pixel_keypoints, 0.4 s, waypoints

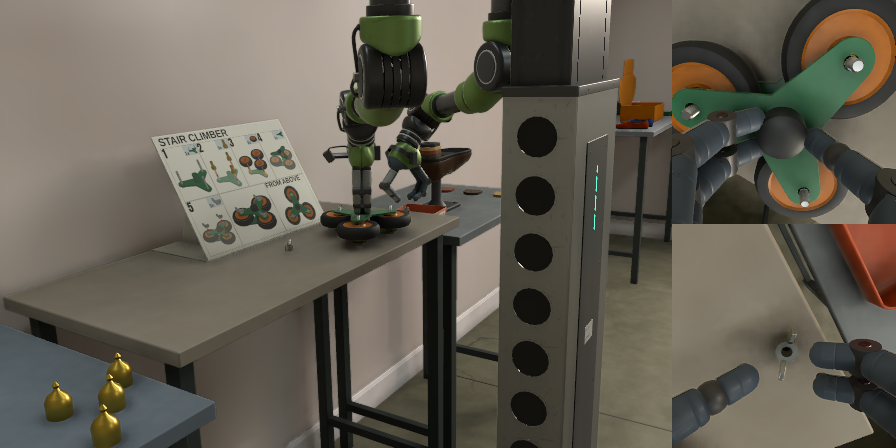R 177 -57 1718, 4 97 24, 86 -16 48, 32, tips 0 -24 129, 12 24 130, -12 25 130. L 60 -42 1508, 3 98 21, 5 -22 98, 26, tips 0 22 145, 12 -21 146, -12 -21 146. Base. Camera 398, -4 -97 -24

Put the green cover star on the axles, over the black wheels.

R567412504560483505575479503t500504499i500497499m500497499 L524391500525469495525472504t500488496i500510497m500509497 B500500500
